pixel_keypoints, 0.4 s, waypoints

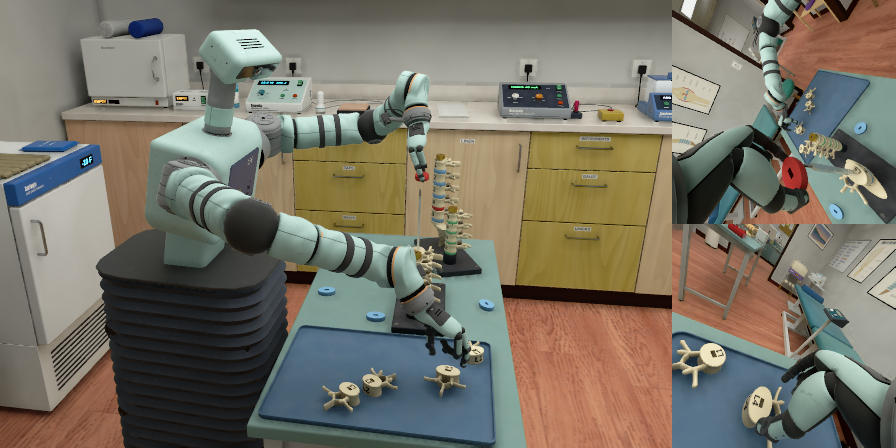R 210 250 1174, 10 88 46, 79 22 -58, 34, tips 13 7 104, 13 71 105, 6 36 62. L 196 -114 1418, 26 91 32, 15 -37 92, 26, tips 13 -12 104, 13 -64 105, 5 -38 53. Base. Camera 724, -1 -93 -36

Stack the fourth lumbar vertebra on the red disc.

R609618500596687501625703499t500499500i500501500m500500500 L570360496582434490581439501t501489499i501511498m500500500 B500500500
